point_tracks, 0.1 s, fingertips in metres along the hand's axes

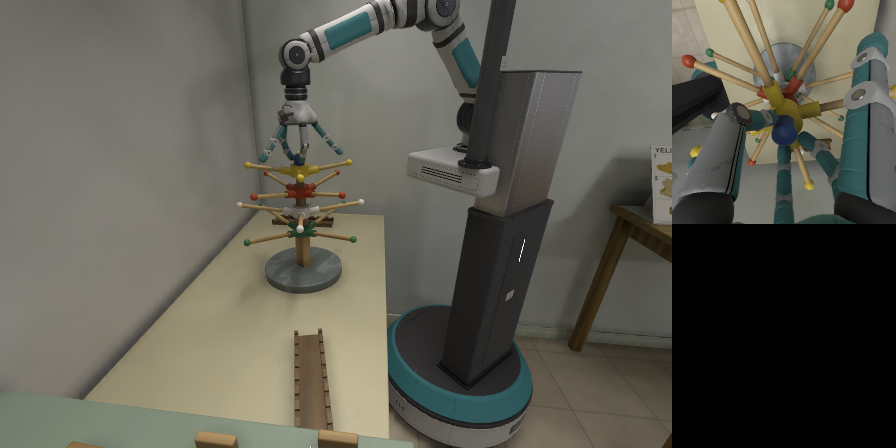R -104 -191 909, 0 91 41, -38 -38 84, 37, tips 0 -26 147, 107 -35 134, 16 21 147, -15 22 147, -109 -35 132. Base. Camera 576, 0 -91 -41
0: (295.9, 110.4, 0.860)
1: (301.1, 157.3, 0.885)
2: (295.3, 153.3, 0.933)
3 thumb: (0.000, -0.026, 0.147)
4 index: (0.107, -0.035, 0.134)
5 middle: (0.016, 0.021, 0.147)
6 ring: (-0.015, 0.022, 0.147)
7 little: (-0.109, -0.035, 0.132)
base: (0.000, 0.000, 0.000)

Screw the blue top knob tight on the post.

0: (296.0, 110.4, 0.860)
1: (305.0, 156.8, 0.892)
2: (291.5, 153.9, 0.926)
3 thumb: (0.000, -0.026, 0.146)
4 index: (0.111, -0.036, 0.131)
5 middle: (0.015, 0.021, 0.146)
6 ring: (-0.015, 0.021, 0.146)
7 little: (-0.113, -0.036, 0.129)
